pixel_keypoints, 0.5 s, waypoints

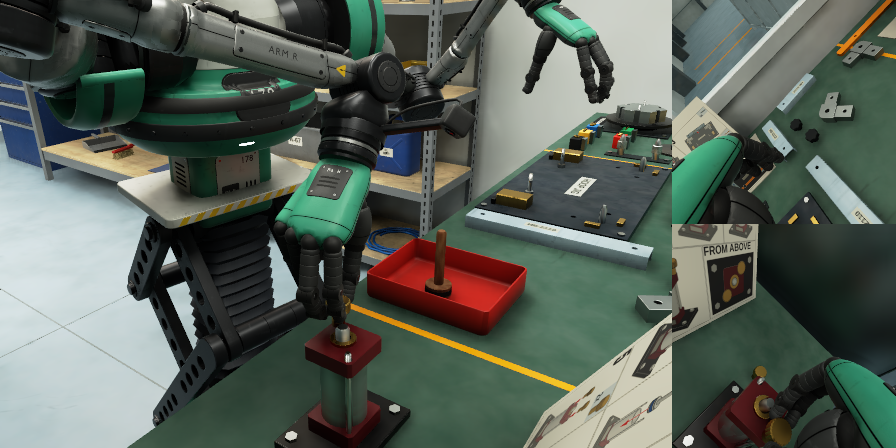R 2 77 561, 2 91 40, -45 37 -81, 18, tips 15 29 124, 23 62 125, 6 62 125, -10 43 56, -22 42 51. L 367 -218 924, 3 92 40, -66 -28 70, 96, tips 15 12 123, 21 -106 124, 4 -106 125, -12 -107 122, -28 -104 102. Base. Camera 435, -2 -92 -40

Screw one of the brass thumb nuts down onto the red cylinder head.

R497442503510606486491616519t501509498i499494498m500496499r500499500l500500500 L731184500690294500756307500 B500500500
